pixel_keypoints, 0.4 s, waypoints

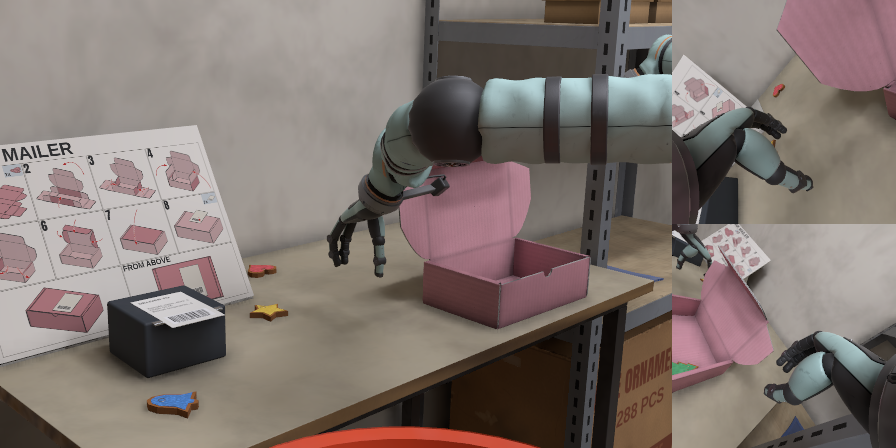R 430 -134 1527, -23 94 24, -90 -30 32, 29, tips 13 18 104, 18 60 105, 3 60 105. L 36 59 1323, 0 97 24, 67 18 -72, 67, tips 13 0 105, 18 -78 105, 4 -79 105. Base. Camera 471, 1 -97 -25

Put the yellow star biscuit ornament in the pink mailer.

R768281500761390499731376500t500500500i500500500m500500500 L496444504515571505475552504t500500500i500500500m500501500 B500500500
